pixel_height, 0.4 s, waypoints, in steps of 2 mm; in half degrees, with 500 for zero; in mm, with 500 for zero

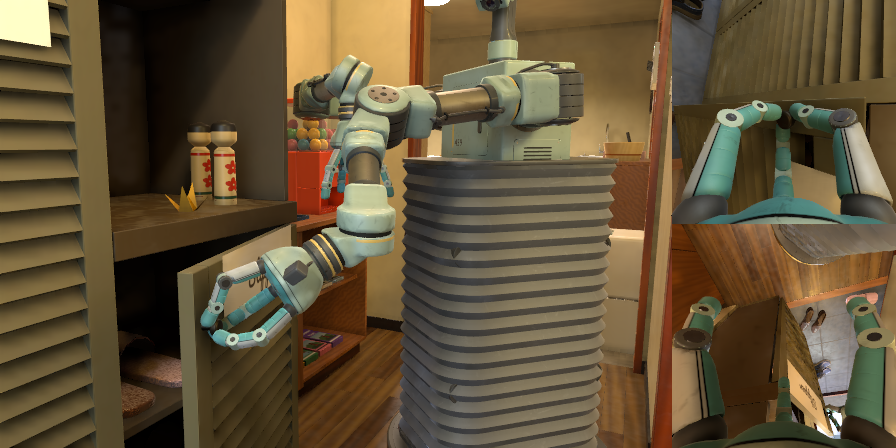R 35 100 1185, 0 100 0, 28 0 -96, 142, tips 0 -82 147, 71 41 147, -71 41 147. L -152 234 675, -82 50 -28, -42 -85 -31, 13, tips 0 16 144, 12 -5 142, -13 -9 145. Camera 993, 0 14 99, 100 0 0

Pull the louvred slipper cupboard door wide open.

R351189447500500500500 L250327381507490500487t500485492i482507490m521515485
